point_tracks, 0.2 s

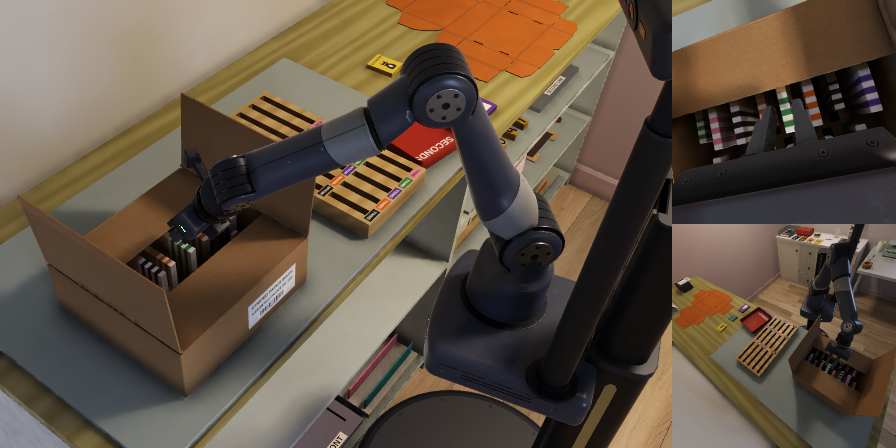R -268 11 1347, -52 33 79, 58 -54 61, 22. Base. Camera 1121, 6 -71 -70
0: (208.7, 205.6, 1.252)
1: (173.9, 235.9, 1.334)
2: (190.6, 222.8, 1.359)
base: (0.000, 0.000, 0.000)

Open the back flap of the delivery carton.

0: (202.7, 211.1, 1.266)
1: (168.1, 239.4, 1.349)
2: (185.0, 226.4, 1.374)
